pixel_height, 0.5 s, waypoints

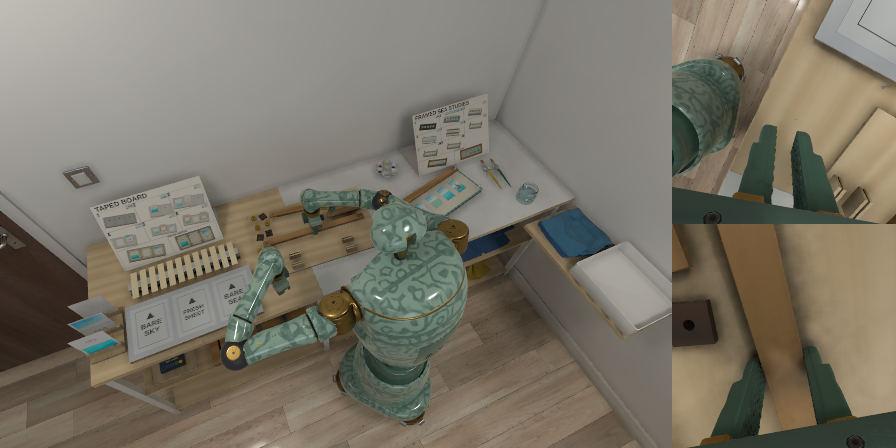R -113 1362 938, 1 100 -1, 33 -1 -94, 31. L -220 1235 584, 0 100 0, -59 0 81, 14. Base. Camera 1382, -1 82 58, 100 1 0

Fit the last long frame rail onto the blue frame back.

R313225040500501500469 L278288146
